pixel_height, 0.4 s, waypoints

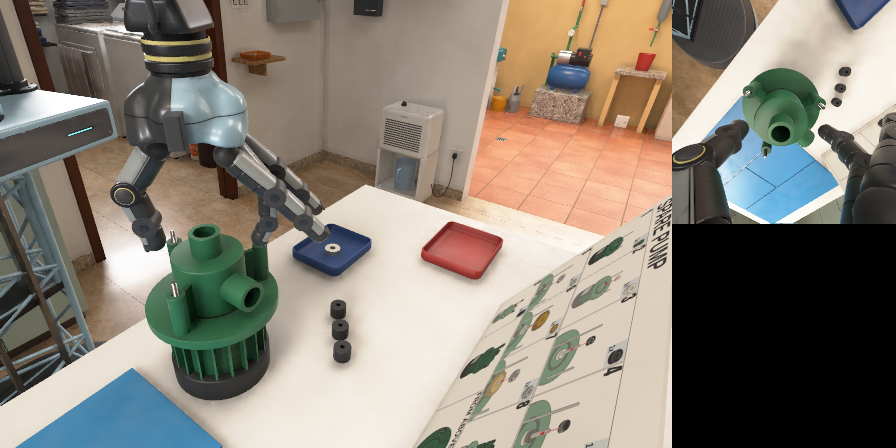R -139 254 406, 1 100 0, 99 -1 11, 95, tips 0 -60 176, 30 124 157, 0 58 178, -30 125 157. Base. Camera 467, 2 51 86, 100 -3 0

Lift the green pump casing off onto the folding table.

R210253182500500499501t500500500i500500500m500501500r500499501 B500500499
